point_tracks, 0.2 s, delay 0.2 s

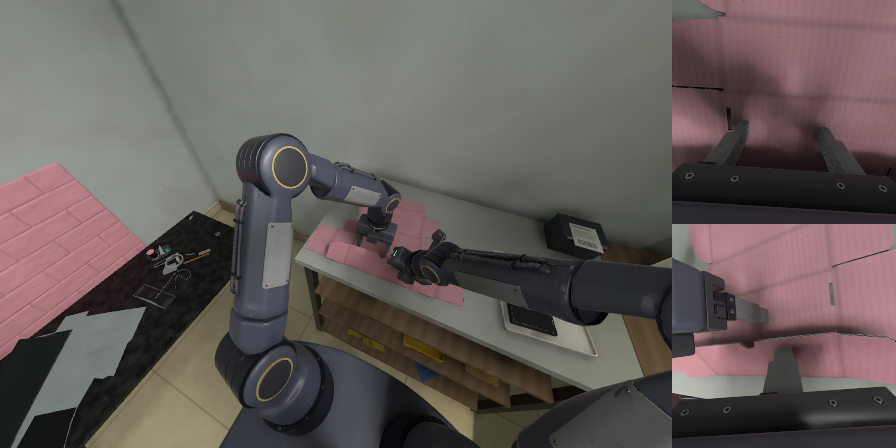R 177 126 660, -16 21 96, 84 54 2, 0. L 122 78 743, 0 66 75, 90 32 -29, 80. Base. Camera 620, 0 -67 -74
0: (415.9, 264.4, 0.544)
1: (392.3, 264.1, 0.659)
2: (398.0, 267.7, 0.660)
10: (376.7, 222.5, 0.653)
11: (386.4, 251.9, 0.728)
12: (357.7, 241.3, 0.757)
base: (0.000, 0.000, 0.000)

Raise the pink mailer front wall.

0: (415.6, 264.1, 0.551)
1: (392.4, 263.8, 0.666)
2: (398.1, 267.4, 0.667)
10: (376.0, 224.1, 0.656)
11: (385.7, 253.6, 0.731)
12: (357.2, 243.0, 0.760)
